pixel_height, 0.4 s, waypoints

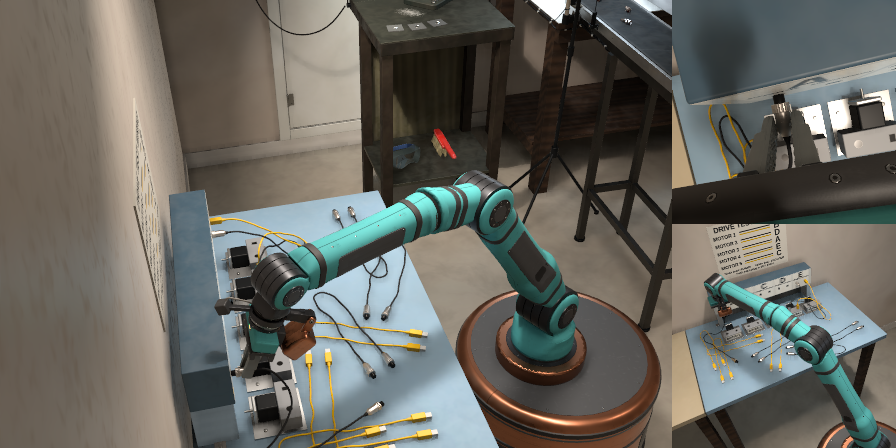R -223 1124 1062, -37 93 -7, -21 0 98, 16. Base. Camera 1283, -2 59 81, 100 4 0

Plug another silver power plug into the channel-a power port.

R240368158500500500484 B500500500
